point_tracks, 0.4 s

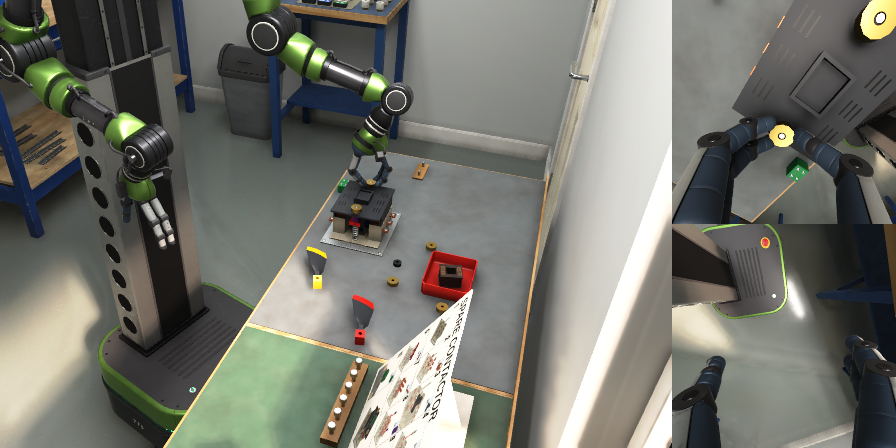R -425 10 1418, 1 83 55, 77 35 -54, 126, tips 0 -75 146, 12 74 147, -12 74 147. L 89 -111 1653, 4 81 59, -98 15 -13, 17, tips 0 17 144, 12 -17 146, -12 -16 146. Base. Camera 1732, 2 -81 -58
0: (135.2, 180.8, 1.352)
1: (125.5, 216.2, 1.457)
2: (165.3, 239.4, 1.379)
3: (0.000, -0.075, 0.146)
4: (0.012, 0.074, 0.147)
5: (-0.012, 0.074, 0.147)
10: (368.7, 139.6, 1.583)
11: (362.3, 181.3, 1.651)
12: (376.1, 179.3, 1.656)
13: (0.000, 0.017, 0.144)
14: (0.012, -0.017, 0.146)
15: (-0.012, -0.016, 0.146)
base: (0.000, 0.000, 0.000)

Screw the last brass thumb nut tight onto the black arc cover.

0: (135.3, 180.8, 1.352)
1: (125.6, 216.2, 1.457)
2: (165.3, 239.4, 1.379)
10: (370.6, 138.1, 1.588)
11: (366.9, 178.2, 1.662)
12: (372.4, 181.6, 1.647)
13: (0.000, 0.002, 0.139)
14: (0.012, -0.006, 0.142)
15: (-0.012, -0.005, 0.141)
